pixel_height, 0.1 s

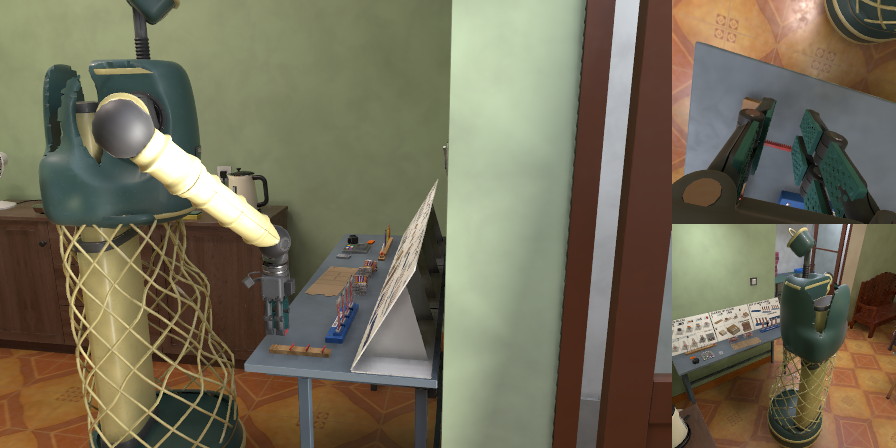R -171 618 1402, -1 100 0, 22 0 98, 29. Base. Camera 675, -1 24 97, 100 2 0

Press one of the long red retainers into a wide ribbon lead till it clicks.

R288316060500500500491 B500500500
